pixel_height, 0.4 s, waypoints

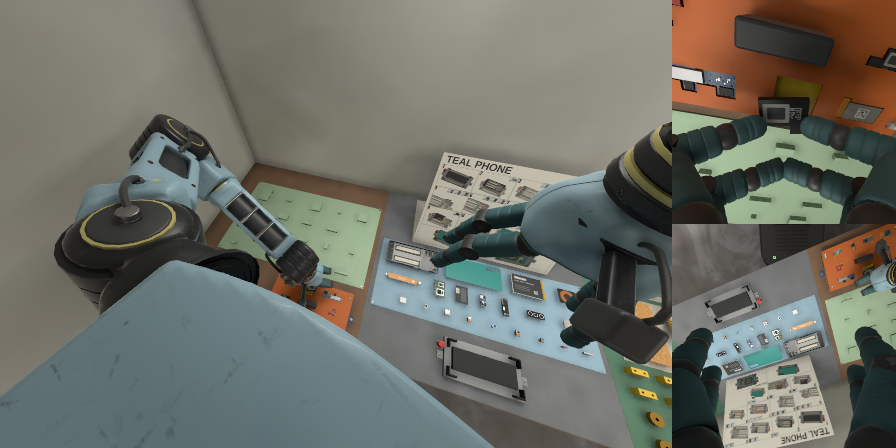R 181 230 79, 0 100 0, -80 0 60, 112, tips 19 -66 131, 19 66 131, -19 66 131, -19 -66 131. L -72 647 225, 3 98 18, -100 1 9, 22, tips 19 19 109, 19 -19 109, -19 -6 107, -19 6 107. Base. Camera 683, 0 84 54, 100 0 0

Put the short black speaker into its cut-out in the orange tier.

R507279453500500500500 L309280033500522500485t500496498i500510494m500504496r500495496 B500500500
